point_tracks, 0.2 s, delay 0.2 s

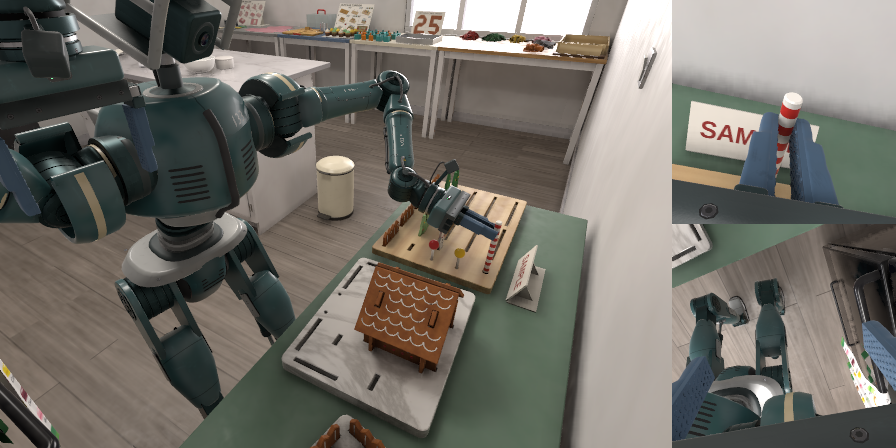R -256 -48 404, 1 83 55, -64 43 -64, 110. L 319 15 783, 82 49 -29, -53 47 -71, 11. Base. Camera 573, -1 -83 -55
0: (42.0, 55.1, 0.337)
1: (150.1, 157.5, 0.445)
2: (20.2, 202.3, 0.362)
10: (437.9, 202.5, 0.818)
11: (488.9, 233.8, 0.772)
12: (492.6, 226.6, 0.794)
base: (0.000, 0.000, 0.000)

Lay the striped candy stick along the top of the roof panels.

0: (41.7, 55.1, 0.337)
1: (149.9, 157.5, 0.445)
2: (20.0, 202.3, 0.362)
10: (437.0, 188.2, 0.744)
11: (486.6, 230.0, 0.716)
12: (490.0, 223.1, 0.736)
